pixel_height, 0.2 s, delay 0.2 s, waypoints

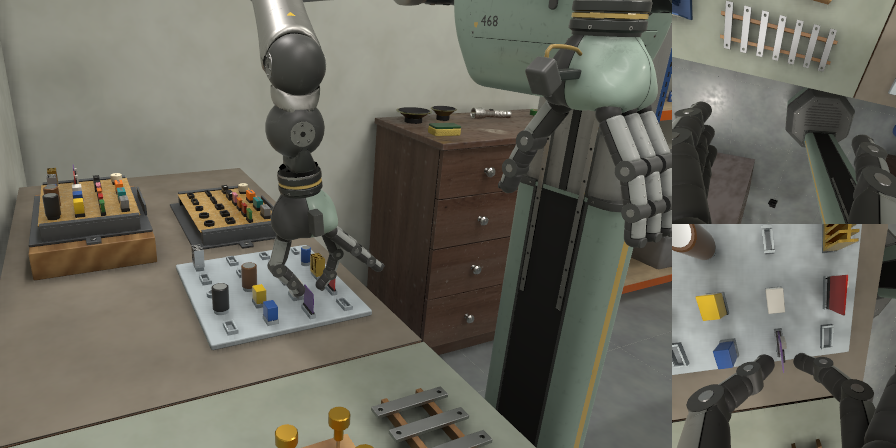R -26 381 724, 10 99 5, 90 -11 41, 17, tips 0 -18 145, 23 103 129, 0 17 146, -23 102 129. L 229 161 491, 1 100 0, -55 1 84, 126, tips 0 76 145, 23 -74 147, 0 -74 147, -23 -74 147. Base. Camera 433, 1 37 93, 100 -3 0

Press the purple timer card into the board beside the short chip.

R309293035500500500487t500508500i500499500m500494500r500500500 L572197273500500501500 B500500500
